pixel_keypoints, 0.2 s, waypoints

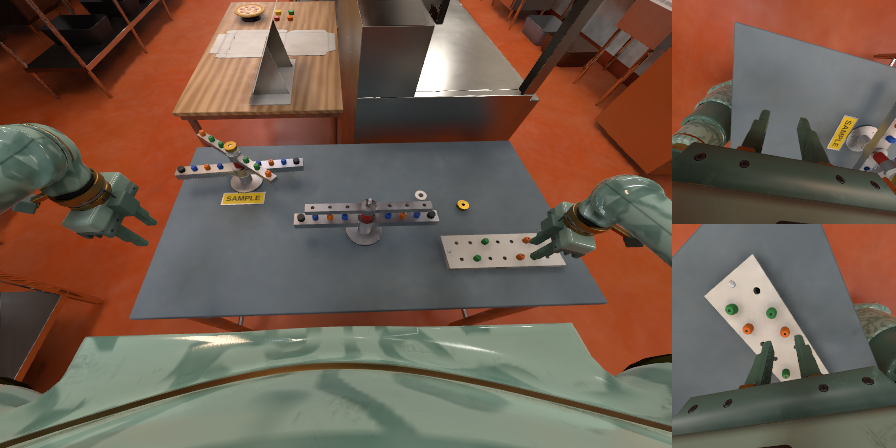R 510 60 589, 1 51 86, -32 82 -48, 30. L -404 15 490, 2 51 86, -4 -86 51, 39. Base. Camera 616, 0 -51 -86

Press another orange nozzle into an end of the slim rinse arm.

R734502522 L257457500 B500500500
